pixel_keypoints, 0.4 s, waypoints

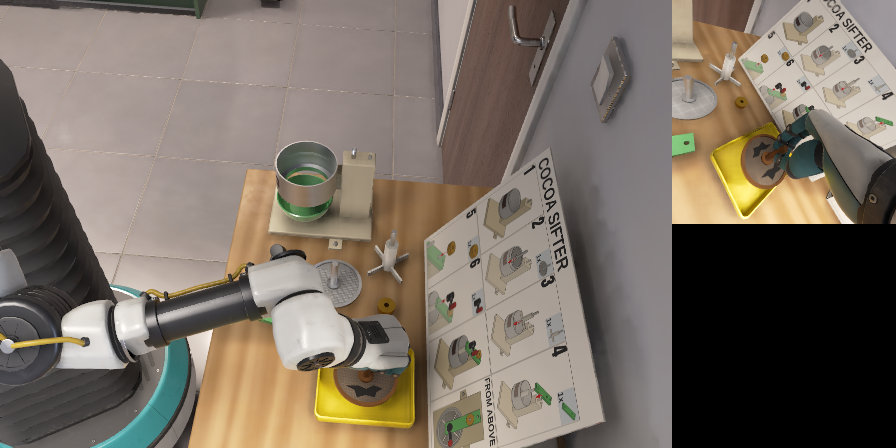R 49 196 893, -3 61 79, 90 -33 29, 0, tips 15 38 124, 25 55 126, 6 50 124, -10 43 56, -22 42 51. Base. Camera 924, 4 -61 -79

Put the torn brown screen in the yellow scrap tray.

R530663525524720526536711525t501514495i496486494m500498499r500500499l501499501 B500500500
